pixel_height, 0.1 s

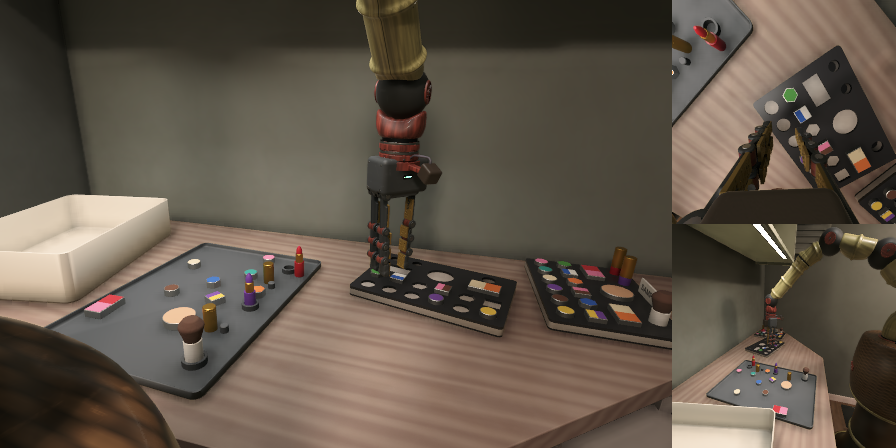R 105 271 644, 1 100 0, 87 -1 49, 37. Base. Camera 350, 1 31 95, 100 -2 0

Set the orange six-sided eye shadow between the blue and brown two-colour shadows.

R354256081500525501500 B500500500
